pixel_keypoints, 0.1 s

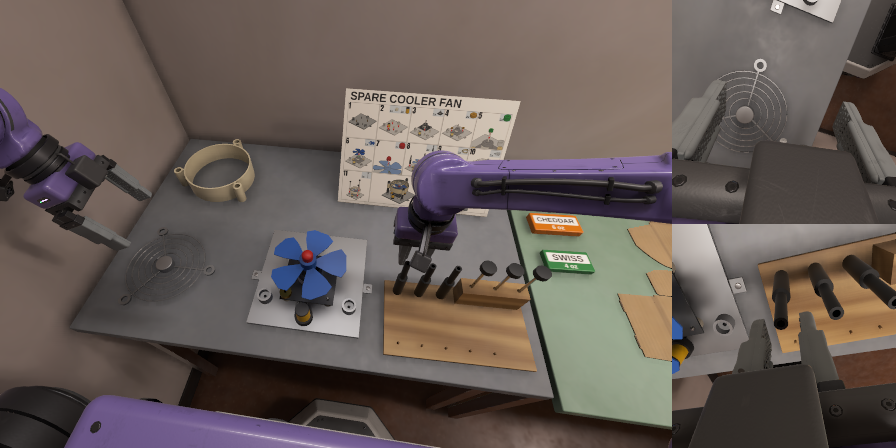R 148 65 590, 0 59 81, 99 11 -8, 27. L -347 -12 511, 38 54 75, 3 81 -59, 94. Base. Head 8 54. Camera 680, 0 -59 -81

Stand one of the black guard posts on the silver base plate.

R586500517 L218416500
